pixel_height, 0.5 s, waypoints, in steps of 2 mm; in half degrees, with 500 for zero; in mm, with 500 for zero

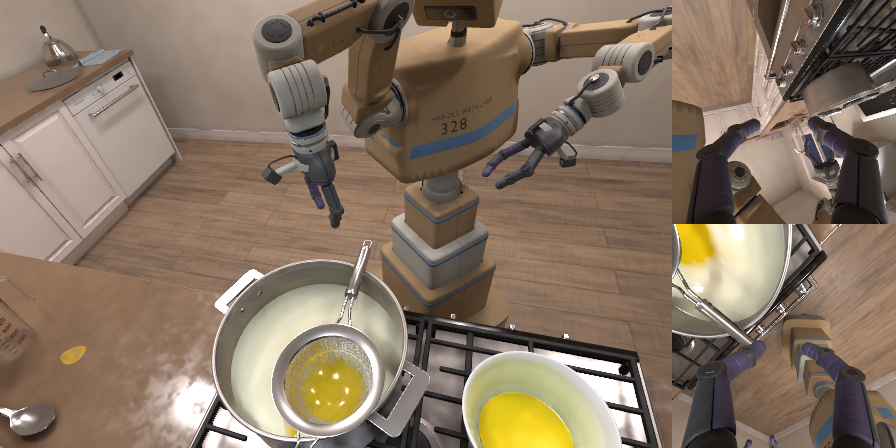R -77 451 510, 2 100 3, -46 -2 89, 42, tips 0 -29 146, 0 29 147. L 267 509 630, -80 56 -22, 4 -30 -95, 56, tips 0 36 146, 0 -36 146. Camera 1631, -9 69 72, 99 13 0

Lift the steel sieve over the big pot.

R346221599500429498501t500500500i500500500 L487181569509460545501t500500500i500500500
